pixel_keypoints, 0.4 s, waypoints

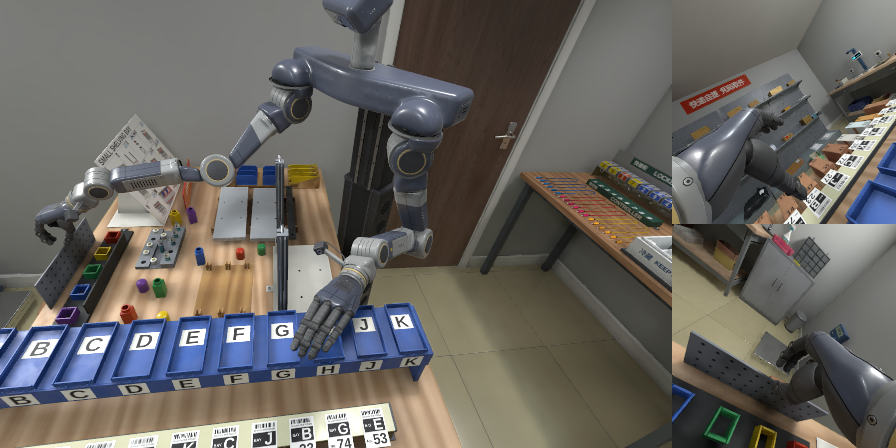R -794 46 932, -30 77 56, -94 -14 -31, 20, tips 15 29 125, 23 65 125, 6 64 125, -10 40 66, -22 39 59. L -50 216 598, -43 89 -13, 21 23 95, 96, tips 15 12 123, 21 -106 124, 4 -106 125, -13 -107 122, -28 -104 102. Base. Camera 1610, 10 -79 -61

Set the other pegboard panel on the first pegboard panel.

R223491528240541527221537525t500500499i500500500m500500500r500500500l500500500 L500584500 B500500500
